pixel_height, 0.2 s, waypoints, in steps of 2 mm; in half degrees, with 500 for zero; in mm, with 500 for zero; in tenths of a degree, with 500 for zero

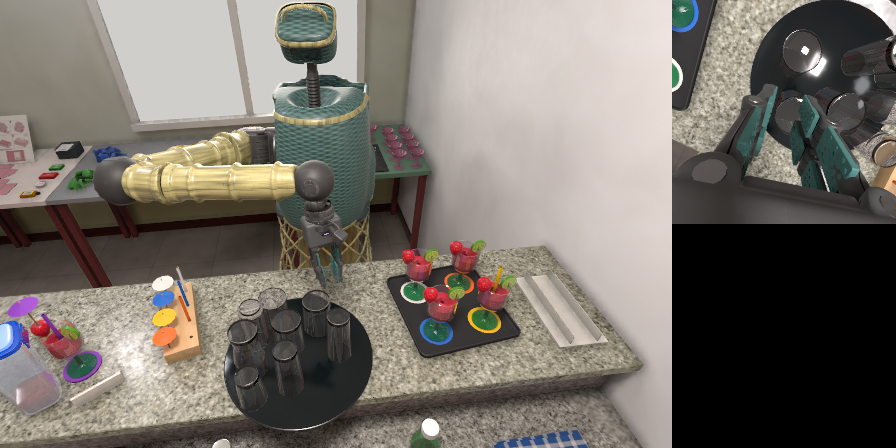R -33 638 636, 9 98 -18, -94 3 -34, 27. Base. Camera 1954, -2 61 79, 100 2 0

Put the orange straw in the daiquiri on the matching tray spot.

R305274656502506501500 B500500500
